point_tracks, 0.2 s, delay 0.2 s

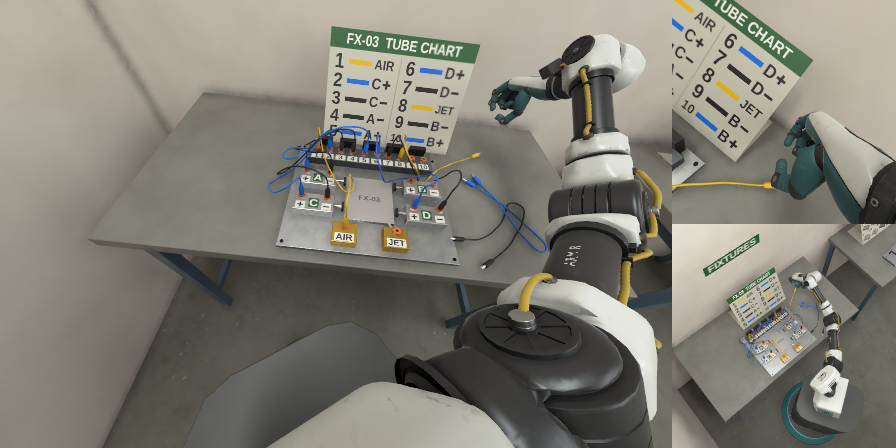R 446 -307 637, -24 42 88, -12 -91 40, 11, tips 17 29 106, 18 66 108, 6 43 74, -10 40 66, -21 39 59. Base. Head -27 48. Camera 487, 7 -54 -84
0: (535.3, 72.5, 0.531)
1: (494.2, 118.9, 0.631)
2: (489.9, 111.1, 0.643)
3: (0.017, 0.029, 0.106)
4: (0.018, 0.066, 0.108)
5: (0.006, 0.043, 0.074)
6: (-0.010, 0.040, 0.066)
7: (-0.021, 0.039, 0.059)
base: (0.000, 0.000, 0.000)
head: (-0.469, 0.838)

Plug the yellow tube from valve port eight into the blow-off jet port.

0: (523.6, 76.6, 0.537)
1: (499.9, 120.4, 0.642)
2: (493.1, 113.2, 0.654)
3: (0.018, 0.028, 0.106)
4: (0.018, 0.065, 0.108)
